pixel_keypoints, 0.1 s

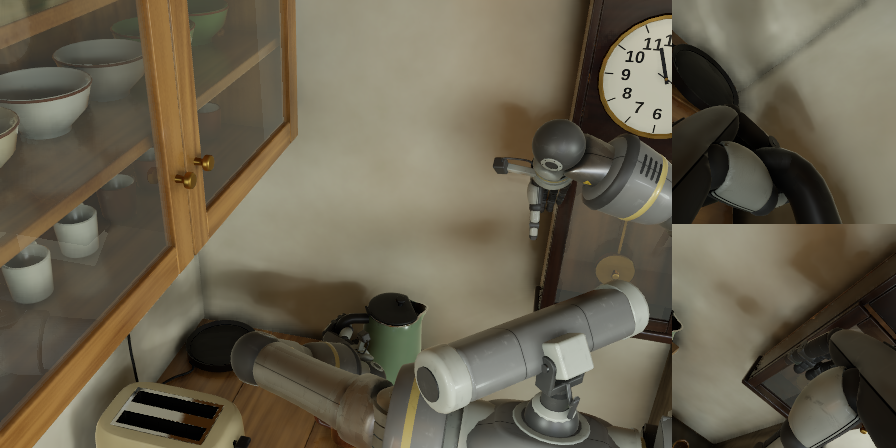R 330 -7 1210, -1 87 49, 27 -47 84, 81, tips 13 -10 103, 18 89 104, 3 90 105, -11 90 102, -24 88 86. L 16 216 1666, 25 -55 80, 95 -2 -30, 0, tips 7 -33 104, 17 -36 103, 3 -41 104, -11 -40 103, -24 -58 92. Camera 1177, 1 -87 -49

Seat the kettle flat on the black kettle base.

R708393497696514498698471498 L493679491510624491502625491t511464477i498515492m502510495r501506497l501503500
